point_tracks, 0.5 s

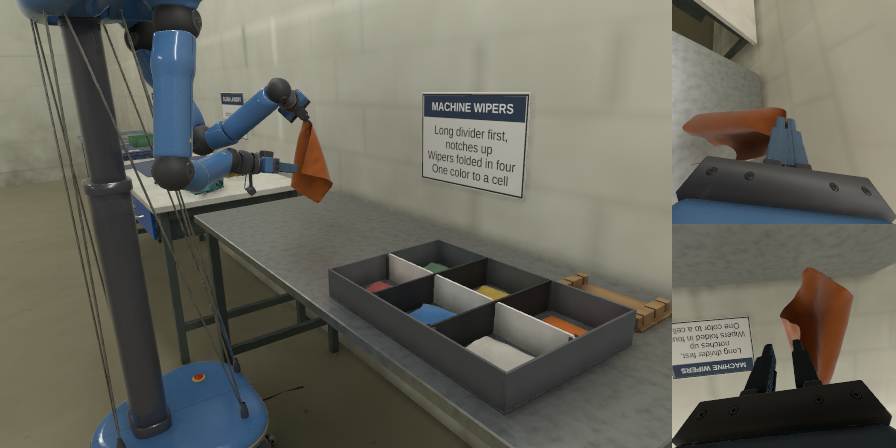R -151 -186 1630, 79 4 61, -61 -11 79, 26. L -111 -372 1687, 28 14 95, 67 -73 -9, 2. Base. Camera 512, -5 -96 -29
0: (257.9, 163.5, 1.557)
1: (293.4, 167.6, 1.612)
2: (286.1, 167.3, 1.648)
10: (290.4, 102.5, 1.572)
11: (305.2, 113.1, 1.686)
12: (300.9, 117.9, 1.688)
base: (0.000, 0.000, 0.000)

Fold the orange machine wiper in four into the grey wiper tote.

0: (255.2, 163.0, 1.584)
1: (291.3, 166.2, 1.630)
2: (285.1, 165.9, 1.668)
10: (294.3, 101.5, 1.567)
11: (305.3, 112.7, 1.683)
12: (301.5, 117.1, 1.683)
